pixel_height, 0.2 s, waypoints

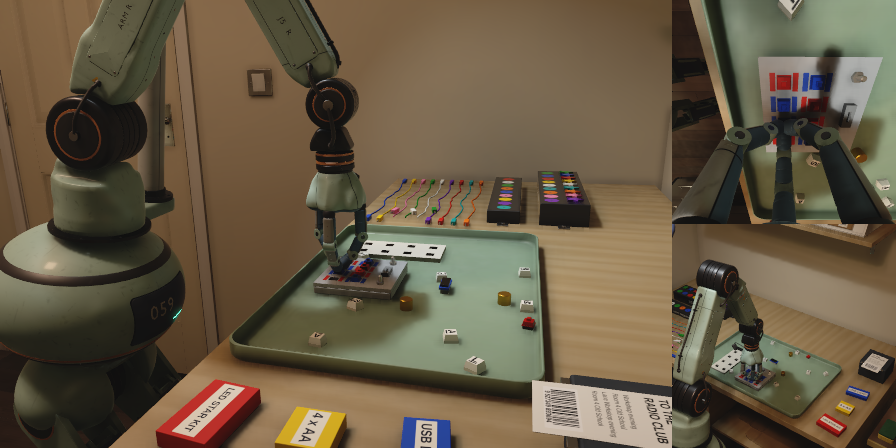R -7 307 873, 0 100 0, 67 0 -74, 0, tips 0 -7 146, 6 3 146, -6 4 147. Base. Camera 352, -1 27 96, 100 4 0

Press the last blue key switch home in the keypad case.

R337262042500500500500t500506497i492496496m509495495 B500500500
